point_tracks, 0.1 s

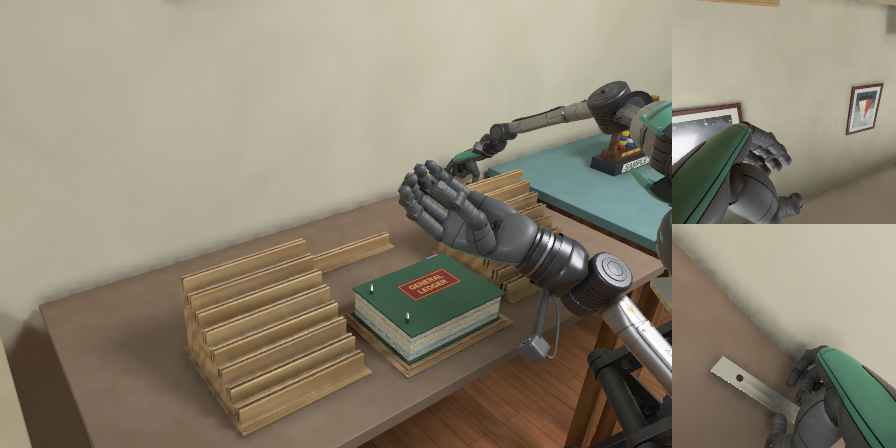R 379 -116 1746, -1 88 48, -72 -34 60, 20, tips 17 23 107, 17 72 108, 6 44 75, -10 40 66, -21 39 60. L 98 -35 626, -64 -56 -53, 59 9 -81, 34, tips 15 -22 125, 21 -71 125, 4 -72 126, -13 -72 121, -28 -74 110. Base. Camera 738, 2 -88 -48
0: (464.5, 147.7, 1.688)
1: (465.4, 186.8, 1.734)
2: (454.2, 182.9, 1.758)
3: (0.017, 0.023, 0.107)
4: (0.017, 0.072, 0.108)
5: (0.006, 0.044, 0.075)
6: (-0.010, 0.040, 0.066)
7: (-0.021, 0.039, 0.060)
10: (481.1, 249.1, 0.690)
11: (443.6, 191.5, 0.605)
12: (408.1, 189.5, 0.648)
13: (0.015, -0.022, 0.125)
14: (0.021, -0.071, 0.125)
15: (0.004, -0.072, 0.126)
16: (-0.013, -0.072, 0.121)
17: (-0.028, -0.074, 0.110)
base: (0.000, 0.000, 0.000)

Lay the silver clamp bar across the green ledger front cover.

0: (463.6, 151.9, 1.695)
1: (464.4, 190.8, 1.741)
2: (453.3, 186.8, 1.765)
4: (0.017, 0.071, 0.108)
10: (481.0, 249.1, 0.690)
11: (443.4, 191.5, 0.605)
12: (408.0, 189.6, 0.648)
15: (0.004, -0.073, 0.126)
